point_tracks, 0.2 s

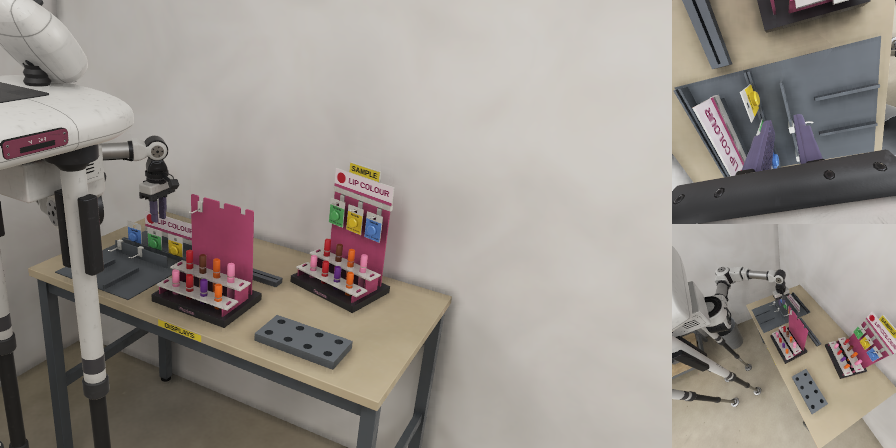R -559 -23 1939, -7 92 39, -44 32 -84, 25. Base. Camera 948, 8 -92 -39
0: (156.2, 179.7, 1.892)
1: (162.6, 213.4, 1.958)
2: (152.7, 217.8, 1.920)
base: (0.000, 0.000, 0.000)

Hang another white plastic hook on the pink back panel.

0: (146.3, 190.6, 1.930)
1: (152.8, 223.2, 1.996)
2: (142.8, 227.8, 1.958)
